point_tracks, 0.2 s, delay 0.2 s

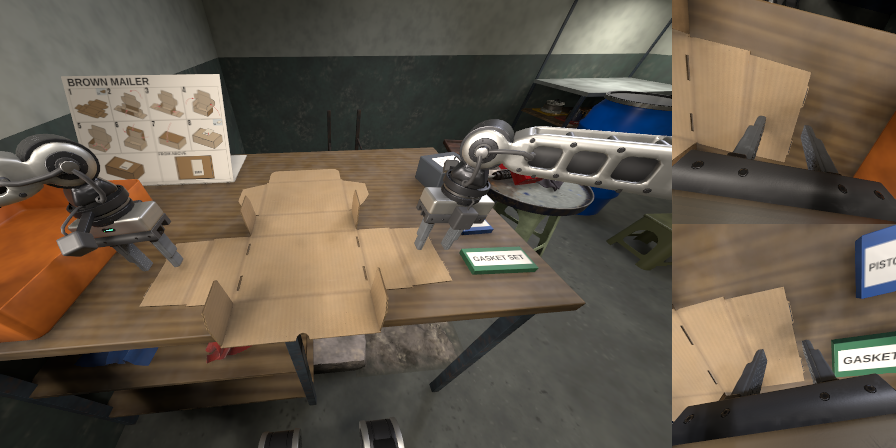R 203 39 467, -9 75 66, 99 1 13, 50. L -338 72 431, 10 74 67, -99 13 0, 50. Base. Head -5 42. Camera 374, 0 -74 -67
0: (458.4, 193.7, 0.389)
1: (416.5, 241.7, 0.463)
2: (447.9, 241.7, 0.472)
10: (111.2, 212.4, 0.350)
11: (141.1, 262.9, 0.430)
12: (177.2, 257.9, 0.431)
base: (0.000, 0.000, 0.000)
head: (-0.088, 0.732)

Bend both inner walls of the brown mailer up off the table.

0: (457.9, 195.5, 0.391)
1: (416.1, 242.9, 0.465)
2: (447.4, 242.9, 0.474)
10: (113.0, 214.2, 0.353)
11: (142.6, 263.8, 0.434)
12: (178.5, 258.9, 0.433)
head: (-0.087, 0.731)
